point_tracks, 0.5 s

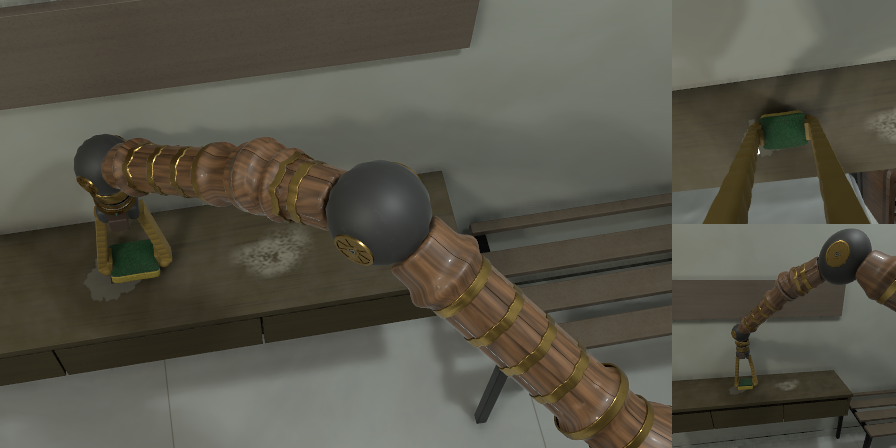R -369 63 1858, -3 49 87, 98 -15 12, 81. Camera 1686, 2 -48 -87
0: (123.6, 225.5, 1.754)
1: (105.7, 261.4, 1.853)
2: (161.4, 253.0, 1.864)

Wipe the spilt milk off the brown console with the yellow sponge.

0: (165.0, 214.4, 1.748)
1: (145.8, 251.1, 1.848)
2: (200.7, 242.7, 1.859)
